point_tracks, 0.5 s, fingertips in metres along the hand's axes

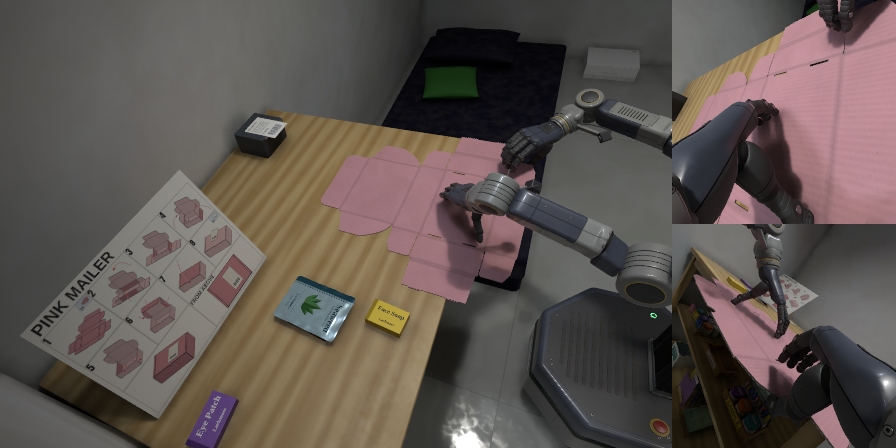R 493 -150 1118, -42 76 50, -80 -5 -59, 46, tips 14 16 124, 21 76 125, 4 76 125, -12 77 122, -28 79 110. L 332 -17 1047, 12 63 77, 20 75 -64, 96, tips 15 26 115, 21 -119 116, 3 -121 117, -13 -120 114, -29 -116 93. Base. Camera 1613, -14 -64 -76
0: (547.8, 128.7, 1.058)
1: (524.1, 169.0, 1.138)
2: (511.0, 165.8, 1.099)
3 thumb: (0.014, 0.016, 0.124)
4 index: (0.021, 0.076, 0.125)
5 middle: (0.004, 0.076, 0.125)
6 ring: (-0.012, 0.077, 0.122)
7 little: (-0.028, 0.079, 0.110)
10: (473.1, 183.1, 0.955)
11: (475.9, 233.9, 1.011)
12: (457.5, 200.0, 1.084)
13 thumb: (0.015, 0.026, 0.115)
14 index: (0.021, -0.119, 0.116)
15 middle: (0.003, -0.121, 0.117)
16 ring: (-0.013, -0.120, 0.114)
17 little: (-0.029, -0.116, 0.093)
base: (0.000, 0.000, 0.000)

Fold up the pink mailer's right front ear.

0: (548.7, 121.3, 0.997)
1: (523.4, 164.4, 1.075)
2: (510.0, 161.0, 1.038)
3 thumb: (0.015, 0.018, 0.124)
5 middle: (0.004, 0.077, 0.125)
10: (471.7, 187.3, 0.968)
11: (476.2, 237.9, 1.019)
12: (457.6, 205.2, 1.096)
13 thumb: (0.014, 0.024, 0.116)
14 index: (0.022, -0.119, 0.116)
15 middle: (0.001, -0.118, 0.119)
17 little: (-0.028, -0.116, 0.093)
